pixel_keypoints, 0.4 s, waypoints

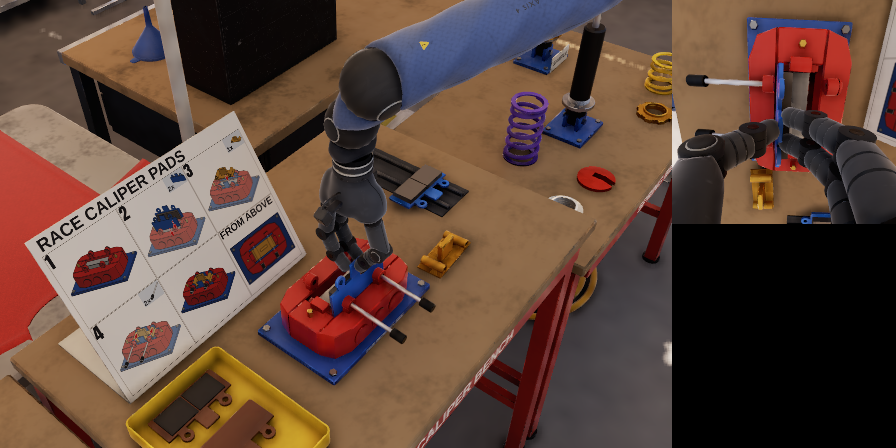R 29 55 1207, 3 75 67, -76 -42 50, 0, tips 0 -15 175, 15 6 177, -15 5 177. Base. Camera 1000, -2 -73 -68

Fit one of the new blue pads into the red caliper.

R525475497526560501516551500t500521490i500485493m500475486 B500500500
